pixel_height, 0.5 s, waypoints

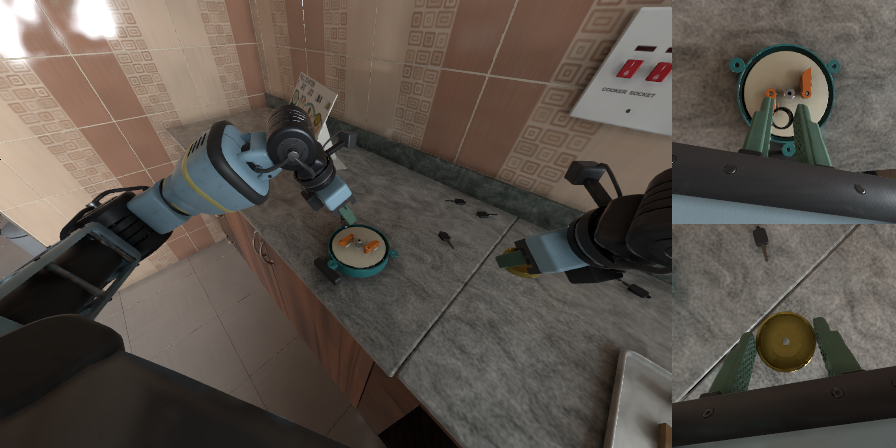R 315 295 238, 10 86 50, 97 -20 14, 57. L 23 313 366, 42 88 21, 48 -2 -88, 21. Base. Head 17 43. Camera 445, 0 68 73, 100 0 0

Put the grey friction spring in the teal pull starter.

R514253150499490496490 L358223102503544491479 B500500500 E501500
